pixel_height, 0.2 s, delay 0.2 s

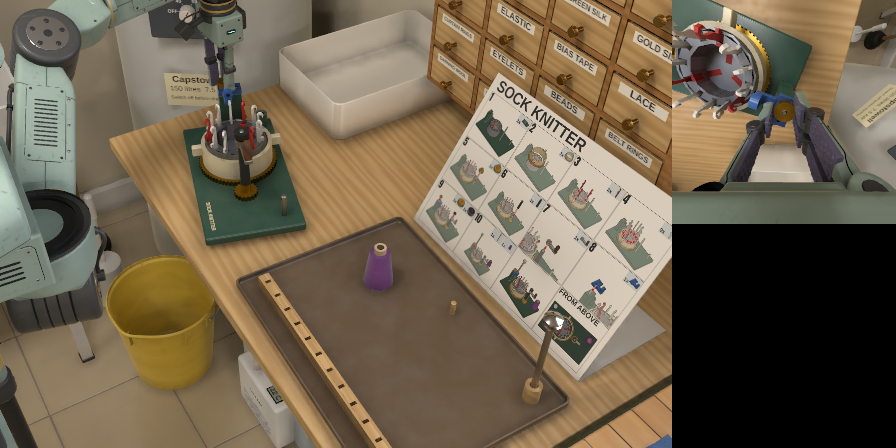R -199 874 1345, 0 100 0, -57 0 82, 24. Base. Camera 1016, 1 68 73, 100 -2 0

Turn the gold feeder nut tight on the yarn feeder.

R223077142500523500477 B500500500
